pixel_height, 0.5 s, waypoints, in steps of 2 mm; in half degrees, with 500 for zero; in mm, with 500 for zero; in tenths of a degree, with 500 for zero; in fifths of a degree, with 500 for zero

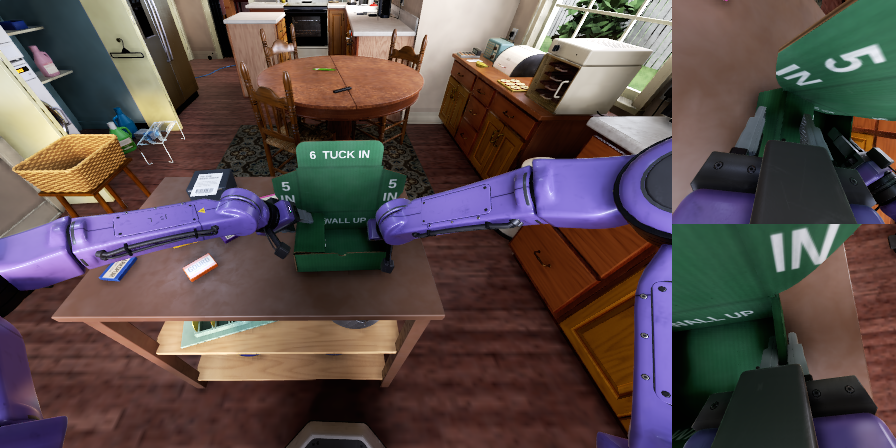R 124 514 467, 1 81 59, 100 -5 5, 14. L -98 473 469, 42 71 57, 84 -54 4, 50. Base. Head 2 46. Camera 1352, 0 71 70, 100 0 0

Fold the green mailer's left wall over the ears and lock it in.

R379235413499501498496 L303227427502498546499 B500500500
